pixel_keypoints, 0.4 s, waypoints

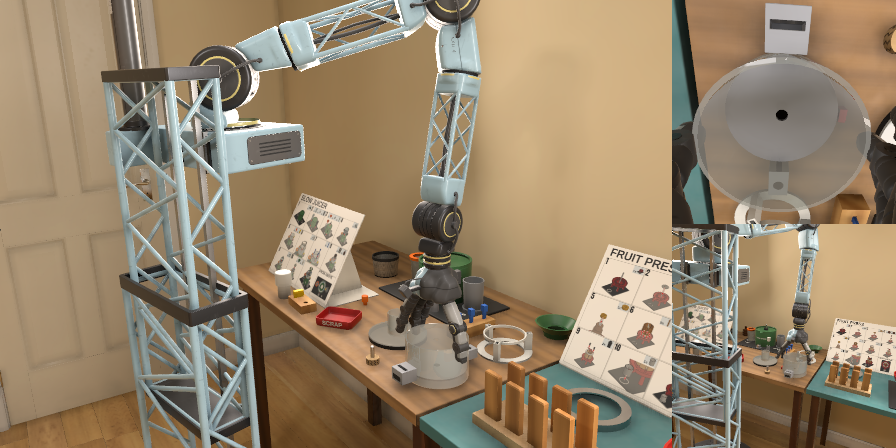R 229 260 1396, 4 96 27, -50 -21 84, 137, tips 0 -83 177, 30 100 175, 0 77 179, -30 98 175. Camera 707, -5 -97 -25

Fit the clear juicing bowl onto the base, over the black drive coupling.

R599580501619671506580638497t500529505i500498501m500447499r500497501
